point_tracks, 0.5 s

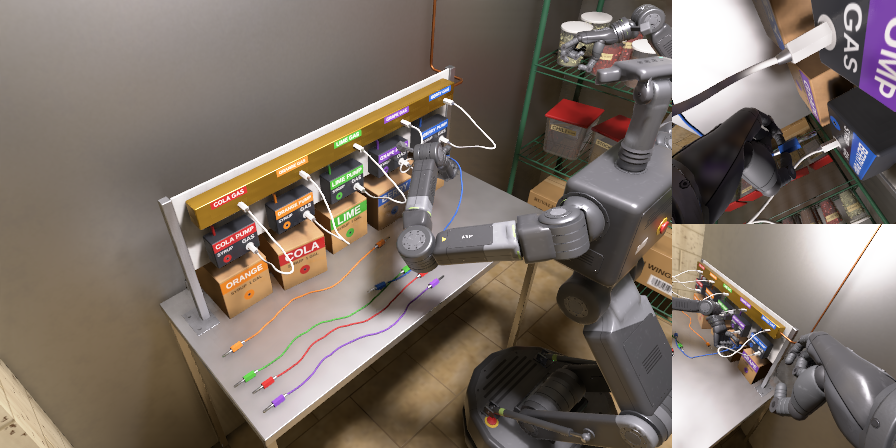R 691 -461 1485, -40 77 50, -89 -46 0, 18, tips 17 24 106, 17 70 108, 6 44 74, -10 40 66, -21 39 59. L 362 -218 1608, 59 -52 62, -1 -77 -63, 4, tips 18 -33 106, 19 -59 108, 7 -45 63, -10 -43 56, -22 -42 51. Base. Camera 1103, -6 -76 -64
0: (596.8, 27.1, 1.426)
1: (575.6, 69.3, 1.485)
2: (564.2, 63.4, 1.485)
3: (0.017, 0.024, 0.106)
4: (0.017, 0.070, 0.108)
5: (0.006, 0.044, 0.074)
6: (-0.010, 0.040, 0.066)
7: (-0.021, 0.039, 0.059)
10: (431.0, 171.7, 1.534)
11: (449.2, 151.2, 1.600)
12: (448.2, 157.7, 1.616)
13: (0.018, -0.033, 0.106)
14: (0.019, -0.059, 0.108)
15: (0.007, -0.045, 0.063)
16: (-0.010, -0.043, 0.056)
17: (-0.022, -0.042, 0.051)
base: (0.000, 0.000, 0.000)

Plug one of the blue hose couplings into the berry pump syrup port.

0: (596.9, 27.1, 1.426)
1: (575.8, 69.4, 1.486)
2: (564.2, 63.4, 1.486)
4: (0.017, 0.071, 0.107)
6: (-0.010, 0.040, 0.065)
7: (-0.022, 0.039, 0.059)
10: (425.0, 168.4, 1.550)
11: (443.7, 149.1, 1.618)
12: (443.0, 154.4, 1.630)
13: (0.019, -0.038, 0.103)
14: (0.020, -0.052, 0.105)
16: (-0.010, -0.044, 0.055)
17: (-0.021, -0.042, 0.051)
